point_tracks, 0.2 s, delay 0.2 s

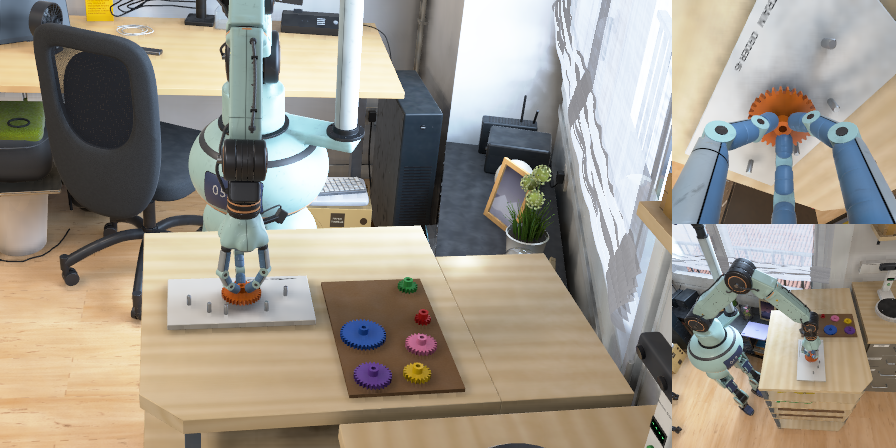R -175 111 1777, -6 88 46, 24 46 -85, 13, tips 0 -15 147, 12 7 146, -13 7 146. Base. Camera 1042, 6 -87 -50
0: (242.3, 225.7, 1.721)
1: (239.8, 278.1, 1.791)
2: (242.4, 287.2, 1.763)
3: (0.000, -0.015, 0.147)
4: (0.012, 0.007, 0.146)
5: (-0.013, 0.007, 0.146)
base: (0.000, 0.000, 0.000)

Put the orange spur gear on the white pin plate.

0: (242.3, 230.7, 1.727)
1: (240.2, 284.5, 1.791)
2: (241.9, 290.1, 1.773)
3: (0.000, -0.008, 0.144)
4: (0.006, 0.001, 0.143)
5: (-0.008, 0.002, 0.143)
